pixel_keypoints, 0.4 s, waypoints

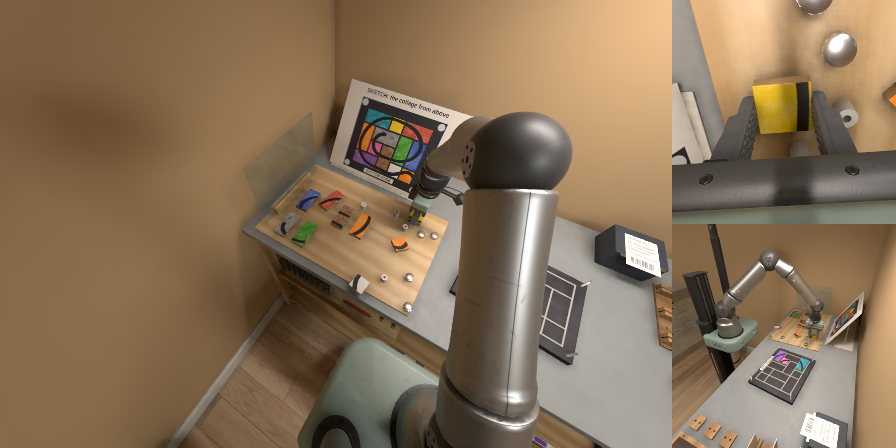R 262 -25 812, 0 57 82, -52 70 -49, 41. Base. Camera 690, 0 -57 -82

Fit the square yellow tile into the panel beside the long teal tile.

R612443428596474437599494437 B500500500
